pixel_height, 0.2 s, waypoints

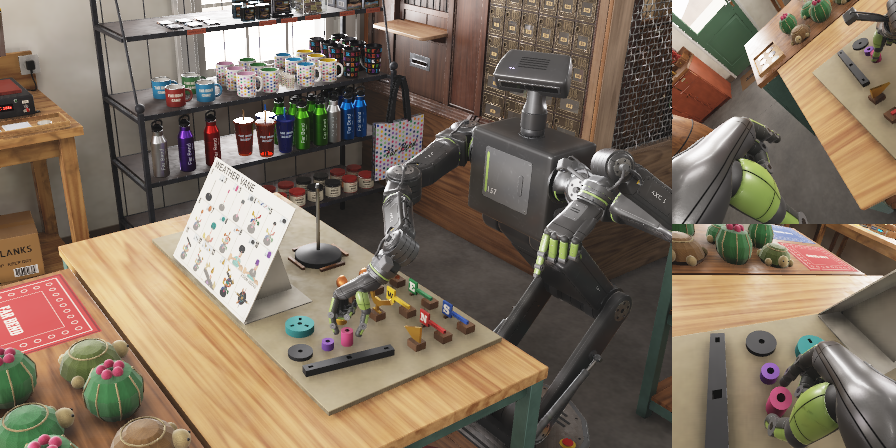R 25 960 1481, -8 93 -36, -98 0 20, 22, tips 15 21 124, 15 72 125, 6 44 75, -10 40 66, -21 39 59. L 446 736 1374, 0 100 0, 83 0 56, 72, tips 15 12 123, 15 -106 124, 6 -43 74, -10 -40 66, -22 -39 60. Base. Camera 1008, 0 42 91, 100 0 0

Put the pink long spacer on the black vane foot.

R346332040500500500494t500504500i500495500m500500500r500500500l500500500 L557264273500500500499t500500500i500500500m500500501r500500500l500500500 B500500500
